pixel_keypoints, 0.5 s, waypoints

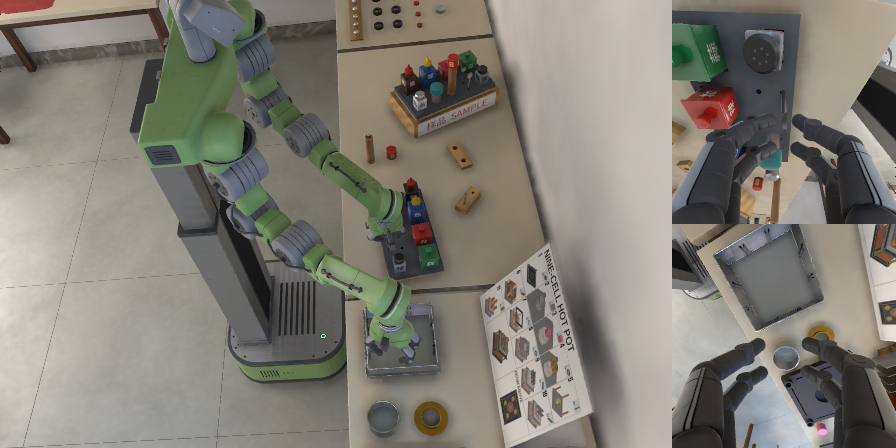R 135 294 1471, 11 56 82, 92 25 -30, 40, tips 19 -28 146, 18 28 147, -18 28 146, -18 -28 146. L 143 23 1812, 8 29 95, -98 20 2, 16, tips 18 16 146, 18 -16 146, -18 -16 146, -18 16 146. Base. Camera 1612, -11 -57 -82

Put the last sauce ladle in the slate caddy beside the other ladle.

R554652500543677501570691499t500500500i500500500m500500500r500500500 L547485488t500501500i500500500m500499500r500501500 B500500500
